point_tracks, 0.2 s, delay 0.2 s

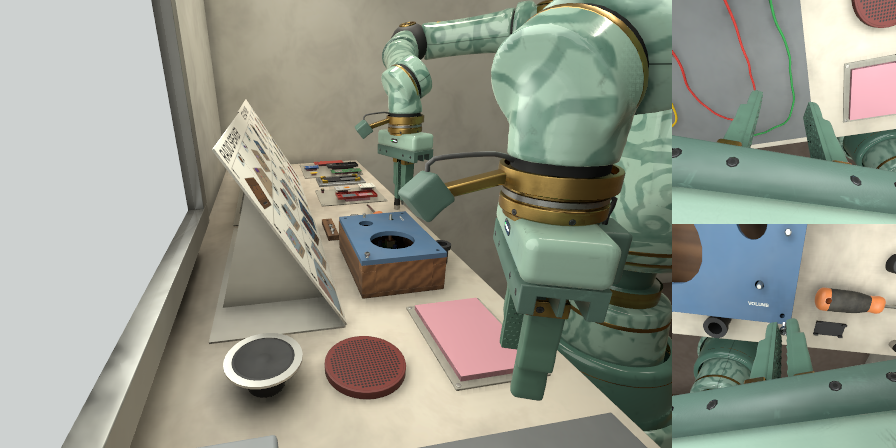R 134 -62 780, 3 93 37, -50 -31 81, 8. L 144 103 302, 2 93 37, 24 -36 90, 44. Base. Camera 1145, -3 -93 -37
0: (403.7, 131.1, 0.735)
1: (406.2, 193.6, 0.769)
2: (397.3, 190.3, 0.791)
10: (548.6, 209.6, 0.258)
11: (512.9, 329.9, 0.331)
12: (528.8, 385.5, 0.273)
base: (0.000, 0.000, 0.000)

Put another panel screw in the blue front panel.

0: (404.3, 138.7, 0.738)
1: (405.4, 200.1, 0.774)
2: (399.0, 197.6, 0.790)
10: (548.5, 210.0, 0.258)
11: (512.9, 330.3, 0.331)
12: (528.8, 385.9, 0.273)
